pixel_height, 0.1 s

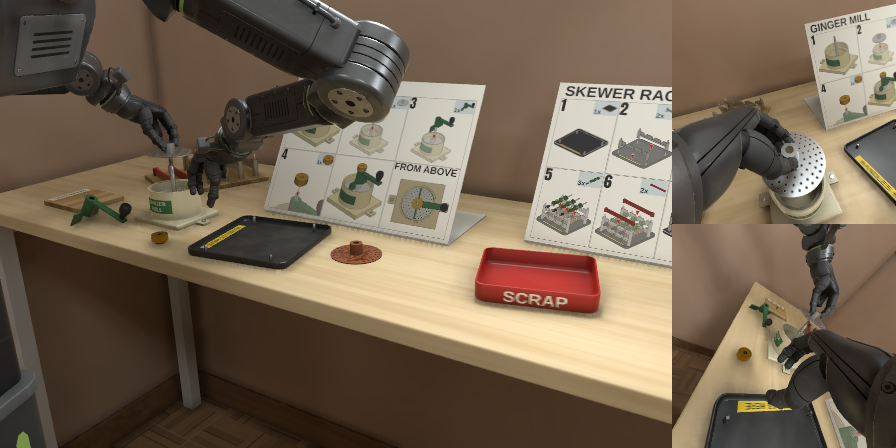R -244 319 1085, -23 97 9, -58 -21 78, 39, tips 12 14 104, 20 65 105, 5 65 105, -8 34 55, -18 33 50. L -344 260 1252, 45 86 -23, -46 0 -89, 14, tips 12 -25 104, 19 -52 106, 5 -51 105, -8 -35 47, -18 -35 43. Base. Camera 417, -1 33 94, 100 3 0

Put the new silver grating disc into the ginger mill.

R182194095503475493500t500500500r500500499l500500500 L167143157500500500486t502483495i499509497m500508496r500500500l500500500 B500500500
